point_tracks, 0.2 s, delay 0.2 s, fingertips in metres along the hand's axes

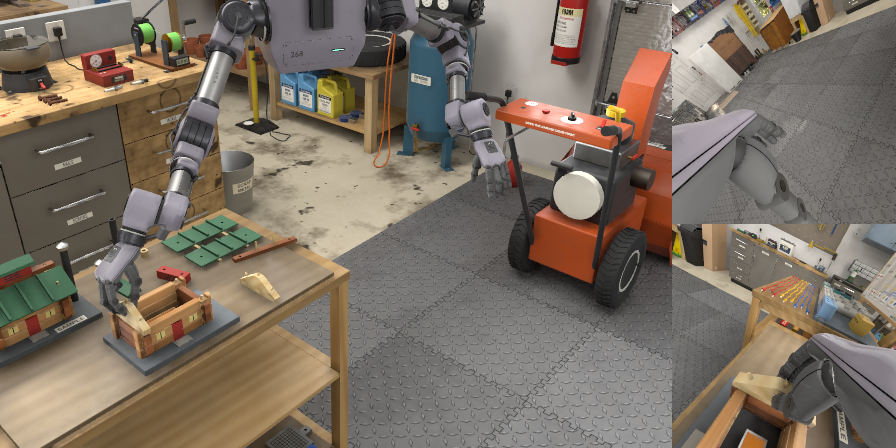R -458 182 1478, 16 93 34, -68 35 -64, 12, tips 15 33 124, 22 60 125, 5 60 125, -12 43 56, -28 40 50. L 447 -116 2043, 1 87 49, -35 -46 82, 96, tips 15 12 123, 26 -105 124, 5 -106 125, -16 -106 122, -40 -102 103. Base. Camera 1755, -1 -87 -49
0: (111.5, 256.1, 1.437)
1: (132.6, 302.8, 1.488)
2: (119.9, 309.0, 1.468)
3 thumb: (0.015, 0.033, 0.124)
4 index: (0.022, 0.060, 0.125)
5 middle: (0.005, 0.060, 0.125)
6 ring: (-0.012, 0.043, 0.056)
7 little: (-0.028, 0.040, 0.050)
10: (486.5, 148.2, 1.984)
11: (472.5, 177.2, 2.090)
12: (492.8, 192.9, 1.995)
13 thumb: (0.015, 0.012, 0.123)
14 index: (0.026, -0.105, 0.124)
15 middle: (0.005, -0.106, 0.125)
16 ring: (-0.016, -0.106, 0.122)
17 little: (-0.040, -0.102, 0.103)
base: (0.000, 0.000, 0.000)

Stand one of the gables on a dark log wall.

0: (111.9, 256.4, 1.438)
1: (133.7, 302.7, 1.490)
2: (119.7, 309.6, 1.468)
3 thumb: (0.014, 0.031, 0.123)
4 index: (0.022, 0.062, 0.125)
5 middle: (0.005, 0.062, 0.125)
10: (486.6, 148.1, 1.984)
11: (472.7, 177.1, 2.090)
12: (492.9, 192.8, 1.996)
